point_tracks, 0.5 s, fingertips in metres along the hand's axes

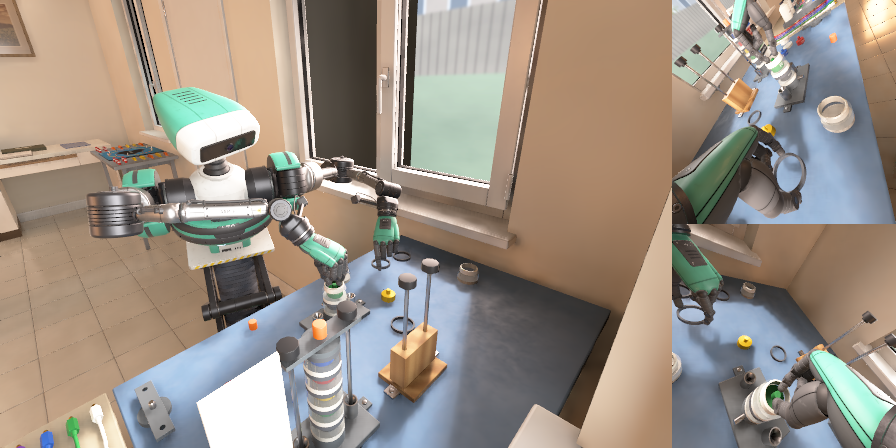R -6 137 826, 7 89 46, 97 4 -22, 2, tips 15 34 124, 16 60 125, 7 44 67, -10 42 59, -22 41 53. L 138 114 1052, 5 91 41, 20 -41 89, 35, tips 15 -13 124, 14 -82 125, 7 -44 64, -10 -41 57, -22 -41 52. Base. Camera 583, -5 -91 -41
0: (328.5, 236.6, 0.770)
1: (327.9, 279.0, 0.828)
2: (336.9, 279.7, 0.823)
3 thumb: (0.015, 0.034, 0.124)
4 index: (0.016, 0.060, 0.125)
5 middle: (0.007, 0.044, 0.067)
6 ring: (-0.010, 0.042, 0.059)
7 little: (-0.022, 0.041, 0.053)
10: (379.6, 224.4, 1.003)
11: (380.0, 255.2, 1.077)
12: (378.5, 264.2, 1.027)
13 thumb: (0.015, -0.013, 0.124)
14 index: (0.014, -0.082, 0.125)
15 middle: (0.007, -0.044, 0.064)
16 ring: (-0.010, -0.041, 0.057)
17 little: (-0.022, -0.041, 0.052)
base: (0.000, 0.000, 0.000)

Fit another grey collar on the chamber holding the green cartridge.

0: (327.1, 231.9, 0.763)
1: (324.4, 274.8, 0.822)
2: (337.9, 275.8, 0.815)
3 thumb: (0.015, 0.025, 0.124)
4 index: (0.015, 0.069, 0.125)
5 middle: (0.007, 0.044, 0.069)
6 ring: (-0.010, 0.042, 0.063)
7 little: (-0.021, 0.039, 0.059)
10: (358.6, 222.3, 0.883)
11: (360.1, 258.6, 0.950)
12: (357.9, 266.0, 0.914)
13 thumb: (0.016, -0.023, 0.124)
14 index: (0.016, -0.073, 0.125)
15 middle: (0.007, -0.045, 0.063)
16 ring: (-0.011, -0.042, 0.057)
17 little: (-0.021, -0.041, 0.052)
